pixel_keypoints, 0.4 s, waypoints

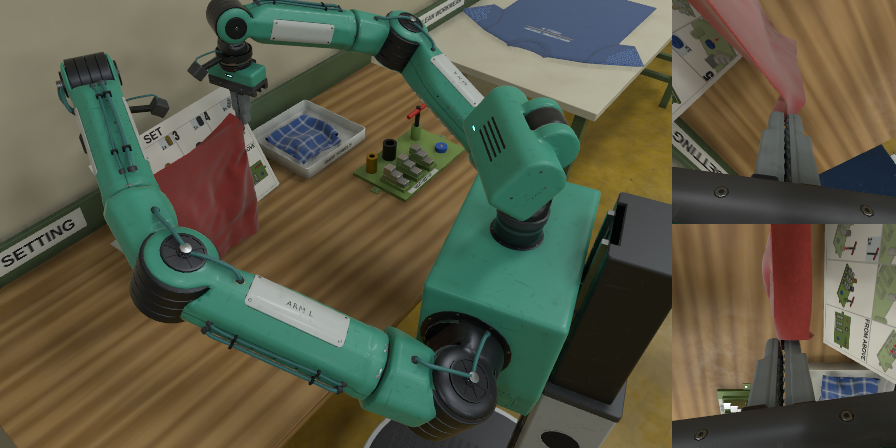R -192 -223 1196, 1 72 69, -86 -34 37, 3. L -379 -75 1038, 0 72 70, 9 69 -72, 2. Base. Camera 1023, -1 -72 -69

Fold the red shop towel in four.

R401258503414339502403333504 L268356496285446494288432498 B500500500
